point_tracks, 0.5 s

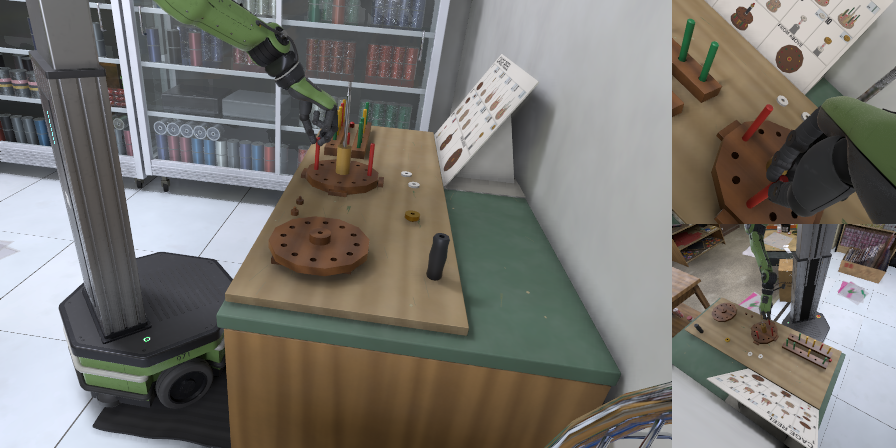R -42 -192 1026, -5 88 48, 99 -1 12, 0, tips 16 39 124, 24 53 125, 6 54 125, -10 43 56. Base. Camera 1169, 7 -88 -48
0: (318.0, 82.6, 0.968)
1: (311.8, 137.3, 1.024)
2: (320.7, 137.4, 1.027)
3: (0.016, 0.039, 0.124)
4: (0.024, 0.053, 0.125)
5: (0.006, 0.054, 0.125)
6: (-0.010, 0.043, 0.056)
base: (0.000, 0.000, 0.000)

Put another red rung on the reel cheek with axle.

0: (318.0, 82.7, 0.968)
1: (307.9, 137.3, 1.024)
2: (324.6, 137.6, 1.028)
3: (0.015, 0.031, 0.124)
4: (0.024, 0.063, 0.125)
5: (0.006, 0.063, 0.126)
6: (-0.010, 0.040, 0.066)
